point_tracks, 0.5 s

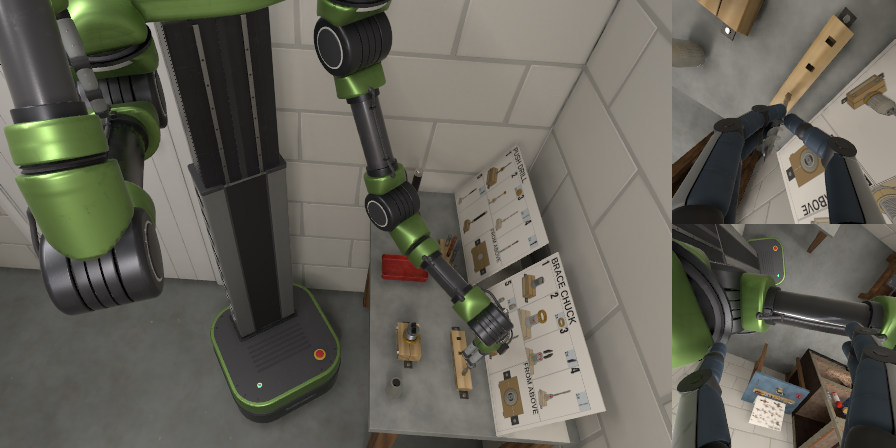R -324 -186 557, -4 63 78, 49 69 -53, 126, tips 0 -75 146, 12 74 147, -12 74 147. L 363 351 1165, -16 67 73, 88 -25 41, 1, tips 0 9 145, 12 -6 146, -12 -12 147. Camera 2034, 4 -63 -78
0: (29.3, -28.0, 0.464)
1: (66.6, 46.1, 0.596)
2: (87.4, 106.6, 0.518)
3: (0.000, -0.075, 0.146)
4: (0.012, 0.074, 0.147)
5: (-0.012, 0.074, 0.147)
10: (493.0, 335.0, 1.078)
11: (476.9, 355.8, 1.169)
12: (471.0, 358.8, 1.161)
13: (0.000, 0.009, 0.145)
14: (0.012, -0.006, 0.146)
15: (-0.012, -0.012, 0.147)

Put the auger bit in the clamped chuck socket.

0: (29.3, -28.0, 0.464)
1: (66.7, 46.1, 0.596)
2: (87.3, 106.6, 0.518)
10: (491.3, 315.9, 1.034)
11: (474.6, 339.1, 1.125)
12: (468.7, 341.9, 1.117)
13: (0.000, 0.006, 0.144)
14: (0.012, -0.007, 0.146)
15: (-0.012, -0.008, 0.146)
